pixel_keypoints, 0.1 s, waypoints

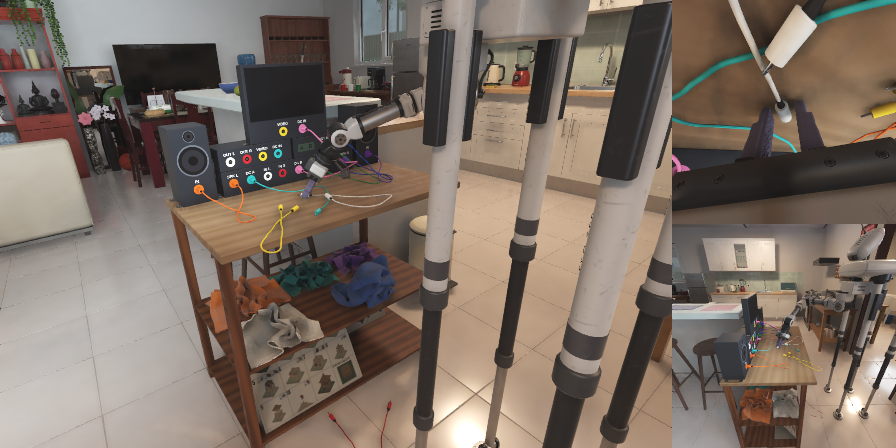R -100 -104 1268, -48 77 43, -17 40 -90, 26. Base. Camera 1209, -5 -92 -39

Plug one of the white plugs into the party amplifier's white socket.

R486408500470451493469454509 B500500500
